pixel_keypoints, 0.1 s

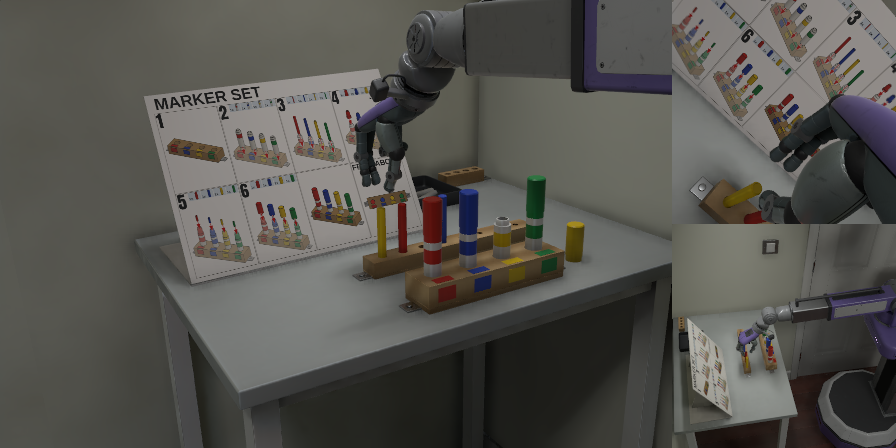R 64 -64 1016, 5 94 34, -56 -25 79, 26, tips 15 27 122, 24 68 123, 6 68 123, -8 31 78, -18 33 70. Base. Camera 425, -5 -94 -33

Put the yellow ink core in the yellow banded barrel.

R541315502552443503535434500t500501500i500499500m500499500r500500499l500500501 B500500500
